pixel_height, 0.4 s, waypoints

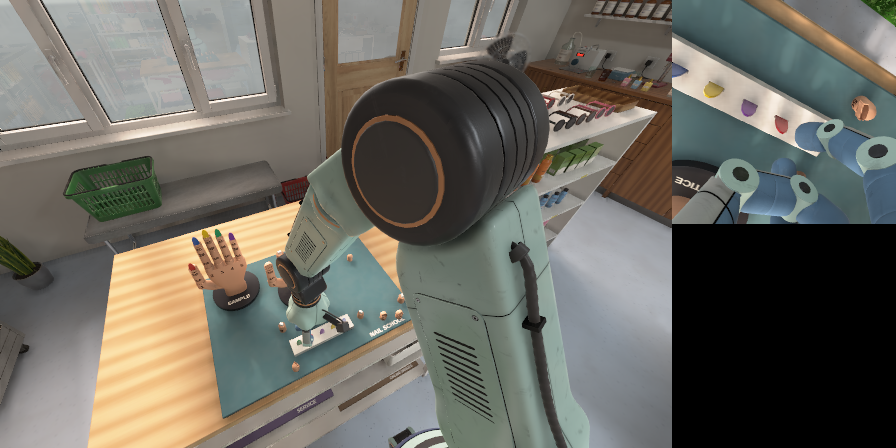R -61 633 302, -1 100 0, -89 -1 -45, 26, tips 0 27 100, 15 8 147, -15 9 147. Base. Camera 712, 0 68 73, 100 0 0

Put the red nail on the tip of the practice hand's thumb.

R311331055500500500499t500500499i500500500m500500500
